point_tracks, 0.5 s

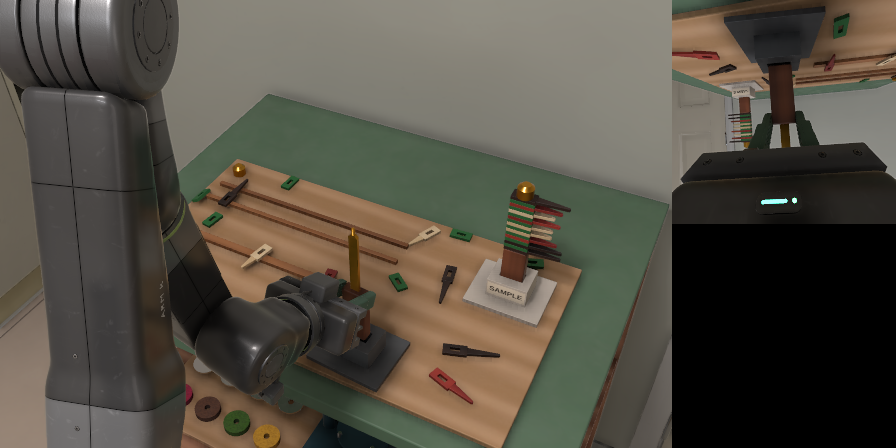R 21 89 963, 49 -16 85, -84 -33 43, 32. Base. Camera 1655, -4 -75 -66
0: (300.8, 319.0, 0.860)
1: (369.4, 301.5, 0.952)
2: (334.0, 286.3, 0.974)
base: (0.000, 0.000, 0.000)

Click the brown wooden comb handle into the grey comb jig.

0: (301.6, 325.9, 0.868)
1: (358.6, 303.1, 0.967)
2: (345.0, 297.2, 0.975)
